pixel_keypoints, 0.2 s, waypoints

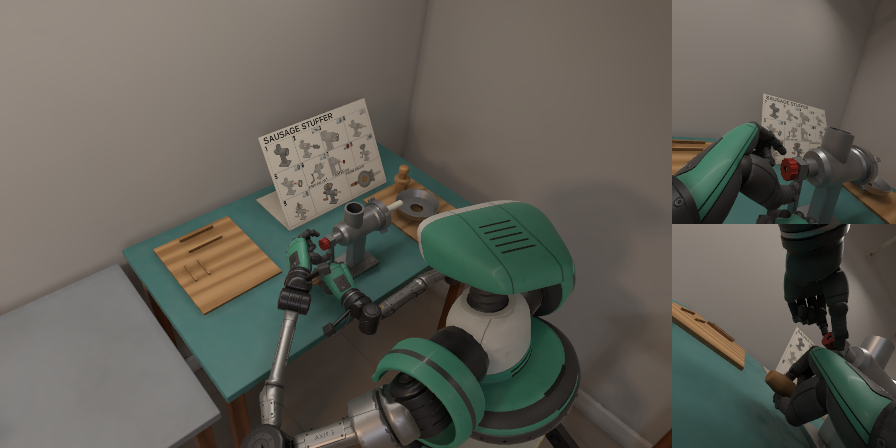R -53 143 1386, -45 -2 89, -35 -92 -19, 0, tips 16 36 122, 17 49 123, 7 45 63, -10 43 56, -22 42 51. L -37 53 1306, 54 -15 83, 55 81 -21, 28, tips 15 -17 124, 15 -77 126, 6 -44 74, -10 -40 66, -22 -39 60. Base. Camera 1070, 4 -74 -67

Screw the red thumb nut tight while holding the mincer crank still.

R501582499482581500479567499t500523490i504483492m500500500r500500500l501499501 L453533504492539494479517506t499501500i500500500m500500500r500499500l501501500 B500500500
